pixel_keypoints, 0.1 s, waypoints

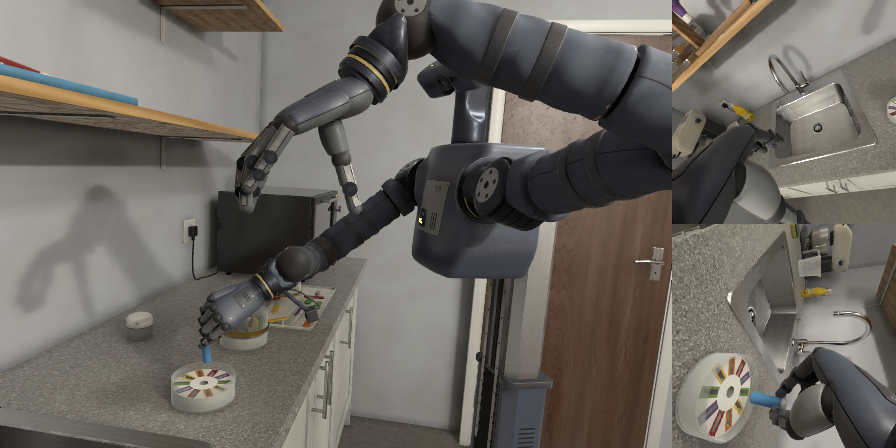R -248 225 835, -70 65 30, -36 5 -93, 5, tips 15 30 124, 17 54 126, 6 45 62, -10 42 56, -22 42 51. L -37 -24 480, -5 99 13, 98 3 18, 96, tips 15 12 123, 21 -106 124, 4 -106 125, -13 -107 122, -28 -104 102. Base. Camera 463, 5 -99 -13

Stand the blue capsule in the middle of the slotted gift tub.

R414632498374674497367680503t502512497i502490496m500500500r500500500l501499501 L471299500 B500500500
